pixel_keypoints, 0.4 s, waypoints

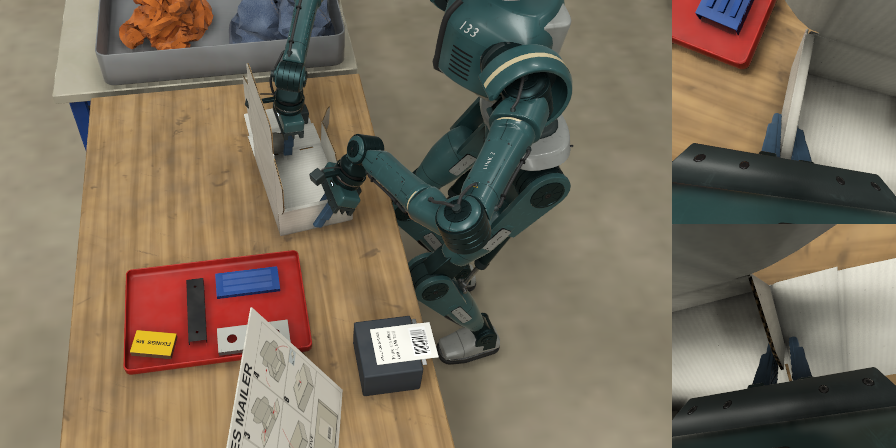R -118 -185 1843, -9 66 75, -29 -73 62, 16. L -39 -11 1688, -47 67 57, -29 -73 61, 9. Base. Camera 2112, 0 -64 -77

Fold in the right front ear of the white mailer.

R469280492468344495465336490 L508440505481492503483501506 B500500500
